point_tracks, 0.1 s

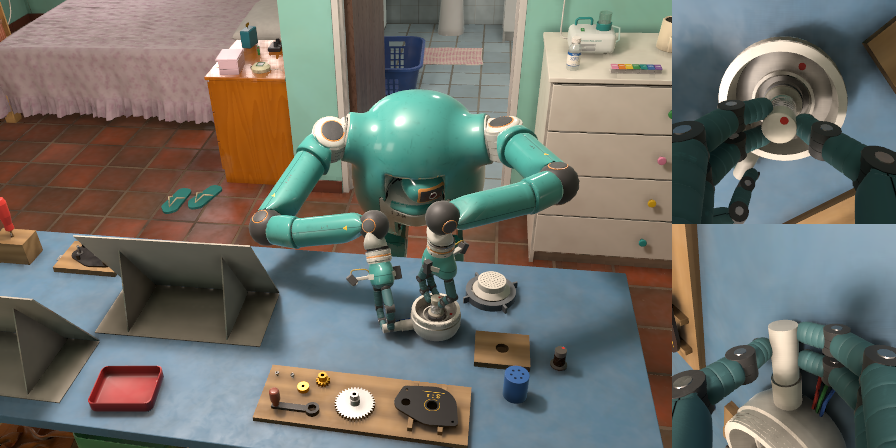R 125 235 1627, 15 99 -4, -9 6 99, 15, tips 0 -16 144, 12 16 145, -12 17 145. L 232 172 1597, 4 79 61, 56 49 -67, 14, tips 0 15 144, 12 -16 146, -12 -16 146. Base. Camera 1155, -6 -82 -57
0: (380.5, 272.6, 1.632)
1: (389.8, 324.2, 1.609)
2: (387.3, 322.9, 1.645)
3: (0.000, -0.016, 0.144)
4: (0.012, 0.016, 0.145)
5: (-0.012, 0.017, 0.145)
10: (438.9, 258.3, 1.523)
11: (441.3, 302.2, 1.585)
12: (431.5, 293.8, 1.608)
13: (0.000, 0.015, 0.144)
14: (0.012, -0.016, 0.146)
15: (-0.012, -0.016, 0.146)
base: (0.000, 0.000, 0.000)

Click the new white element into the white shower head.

0: (380.5, 272.5, 1.632)
1: (389.3, 323.8, 1.617)
2: (387.8, 323.0, 1.637)
3: (0.000, 0.006, 0.134)
4: (0.012, -0.003, 0.137)
5: (-0.012, -0.004, 0.136)
10: (438.9, 260.0, 1.526)
11: (439.3, 302.0, 1.593)
12: (433.4, 297.0, 1.606)
13: (0.000, -0.008, 0.132)
14: (0.012, 0.004, 0.137)
15: (-0.012, 0.004, 0.137)
